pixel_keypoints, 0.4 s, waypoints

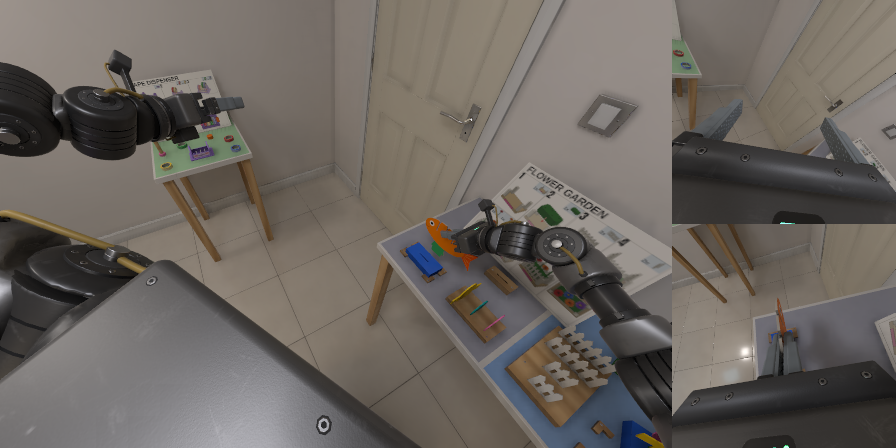R 330 28 742, -36 -6 93, 88 -36 31, 3. L -248 -236 512, 36 -47 81, 91 -2 -42, 110. Camera 743, 0 -66 -75

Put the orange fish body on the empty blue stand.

R630524534596518531600516527 L326339499
